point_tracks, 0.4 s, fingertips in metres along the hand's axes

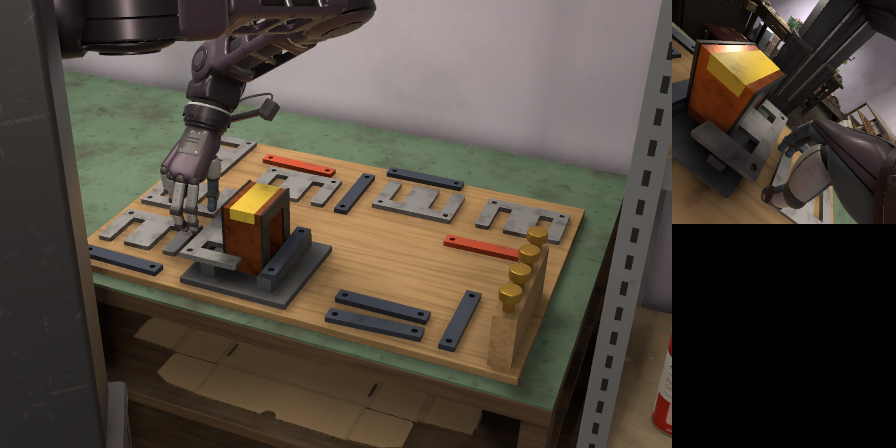R -184 -13 1286, -1 86 51, -39 46 -80, 46, tips 13 10 104, 20 68 105, 5 69 105, -8 34 55, -18 33 50. Base. Camera 700, 1 -86 -51
0: (193.8, 133.1, 1.226)
1: (211.8, 202.6, 1.313)
2: (187.3, 224.7, 1.260)
3 thumb: (0.013, 0.010, 0.104)
4 index: (0.020, 0.068, 0.105)
5 middle: (0.005, 0.069, 0.105)
6 ring: (-0.008, 0.034, 0.055)
7 little: (-0.018, 0.033, 0.050)
base: (0.000, 0.000, 0.000)

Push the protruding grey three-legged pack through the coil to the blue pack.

0: (217.9, 139.3, 1.213)
1: (234.6, 208.6, 1.301)
2: (210.7, 231.6, 1.248)
